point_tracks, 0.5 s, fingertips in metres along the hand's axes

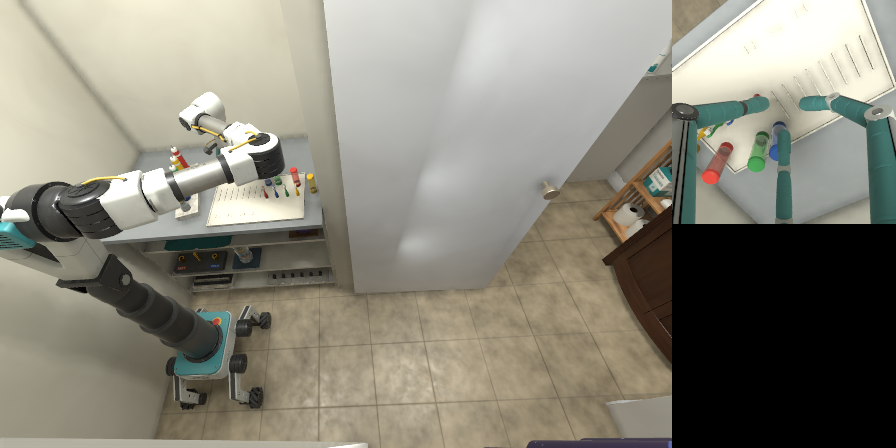R -389 -213 1222, 9 59 80, -49 -68 55, 37, tips 0 -25 199, 21 13 199, -22 13 199. Base. Camera 998, -9 -58 -81
0: (227.9, 147.4, 1.126)
1: (241.4, 174.8, 1.207)
2: (237.0, 166.7, 1.238)
3 thumb: (0.000, -0.025, 0.199)
4 index: (0.021, 0.013, 0.199)
5 middle: (-0.022, 0.013, 0.199)
base: (0.000, 0.000, 0.000)

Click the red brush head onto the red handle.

0: (250.9, 160.9, 1.177)
1: (261.4, 186.6, 1.257)
2: (258.6, 177.8, 1.290)
4 index: (0.022, 0.013, 0.199)
